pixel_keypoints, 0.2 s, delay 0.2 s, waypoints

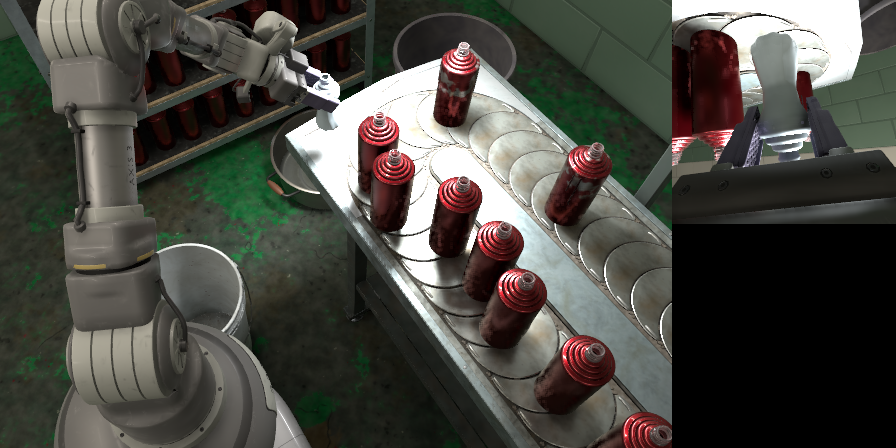R -16 -245 1110, 77 20 60, -21 -82 54, 48. Camera 1717, -2 -54 -84

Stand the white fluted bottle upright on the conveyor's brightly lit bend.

R498281543548328543541297537
